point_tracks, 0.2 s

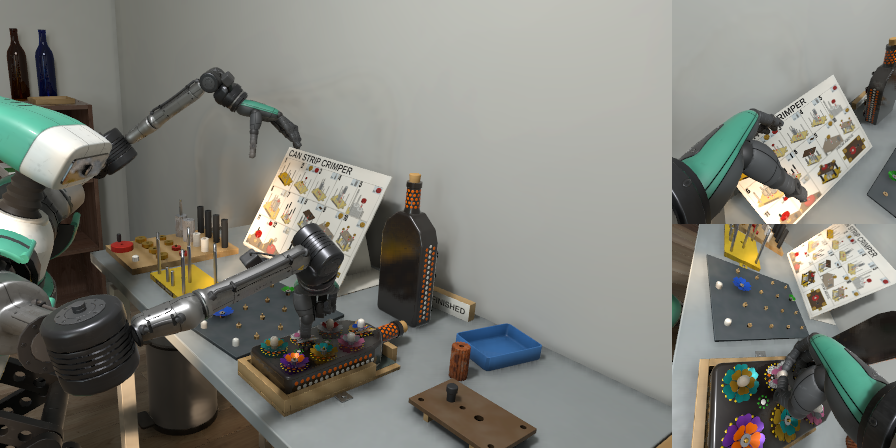R -54 191 1022, -4 95 30, -5 -30 95, 1, tips 17 34 106, 18 57 108, 6 43 68, -10 41 61, -22 40 56. L -150 -187 1448, 24 97 6, -93 25 -28, 96, tips 15 12 123, 21 -106 124, 4 -106 125, -13 -107 122, -28 -104 102. Base. Camera 555, 4 -95 -30
0: (305.6, 268.7, 0.986)
1: (304.0, 335.5, 1.012)
2: (304.0, 329.6, 1.032)
3: (0.017, 0.034, 0.106)
4: (0.018, 0.057, 0.108)
5: (0.006, 0.043, 0.068)
6: (-0.010, 0.041, 0.061)
7: (-0.022, 0.040, 0.056)
10: (262.0, 99.7, 1.441)
11: (251.5, 152.3, 1.431)
12: (296.3, 142.4, 1.464)
13: (0.015, 0.012, 0.123)
14: (0.021, -0.106, 0.124)
15: (0.004, -0.106, 0.125)
16: (-0.013, -0.107, 0.122)
17: (-0.028, -0.104, 0.102)
base: (0.000, 0.000, 0.000)

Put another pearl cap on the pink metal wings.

0: (305.6, 268.5, 0.986)
1: (304.0, 335.4, 1.012)
2: (304.0, 329.3, 1.033)
3: (0.017, 0.033, 0.106)
4: (0.018, 0.058, 0.108)
5: (0.006, 0.043, 0.069)
7: (-0.021, 0.039, 0.056)
